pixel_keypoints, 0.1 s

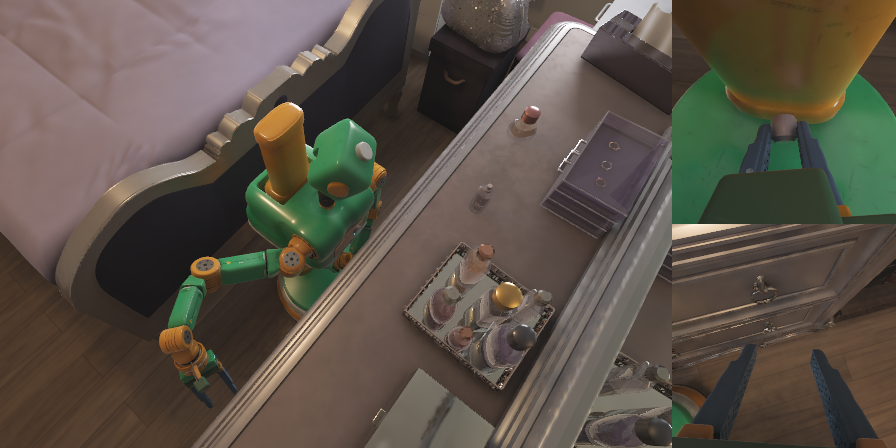R -286 427 1002, 26 78 57, -86 45 -22, 54. L -59 157 1656, -54 11 84, 45 -80 39, 24. Camera 1818, -1 -45 -89

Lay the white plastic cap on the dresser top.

R363713500 L500554500486553497484558503
